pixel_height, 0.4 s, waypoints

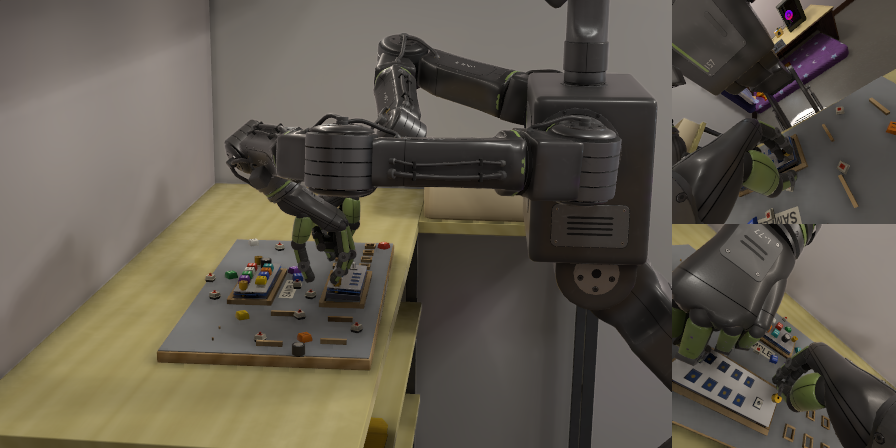R 0 516 1773, 1 100 -1, -99 1 13, 0, tips 16 48 121, 25 55 126, 5 51 125, -10 42 57, -22 41 52. L -23 514 1642, 0 100 -1, -100 0 0, 23, tips 15 -28 125, 25 -66 126, 5 -66 127, -10 -40 66, -22 -39 59. Base. Camera 581, 0 26 97, 100 0 0

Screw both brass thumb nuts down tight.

R342249067500425500528t498476503i500512499m501516501r500499507l501498507 L332273067502426500494t500500500i491501499m505512495r500500500l500500500 B500500500
